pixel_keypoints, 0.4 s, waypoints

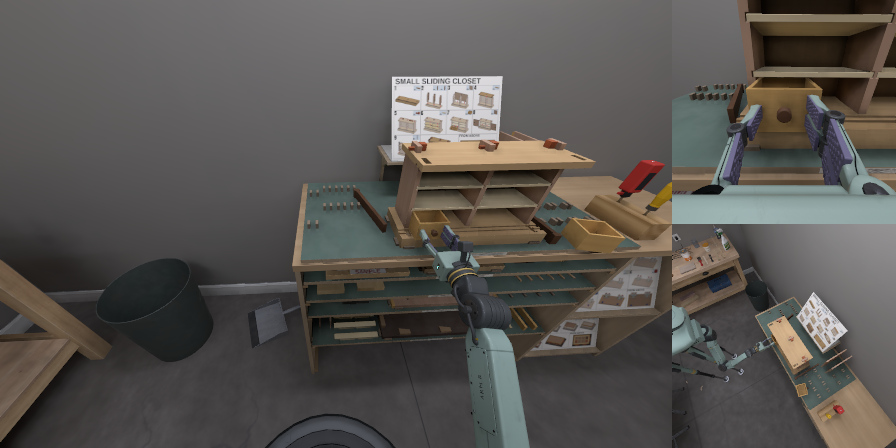R 290 32 655, -5 -60 80, 100 -3 4, 56. Base. Camera 511, 0 -80 -60

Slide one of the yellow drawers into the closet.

R607538576579499565602497565 B500500500
